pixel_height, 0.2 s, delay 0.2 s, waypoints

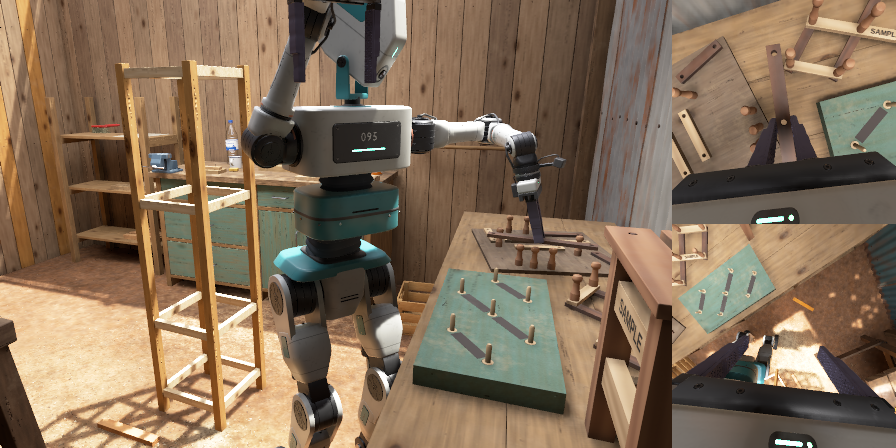R 1 -29 833, 0 100 0, -87 0 -50, 128. L 558 385 1227, 23 97 -12, -46 1 -89, 25. Base. Camera 515, 0 27 96, 100 1 0

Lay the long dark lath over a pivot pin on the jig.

R336075543500500500500 L528248130500532500476 B499500500
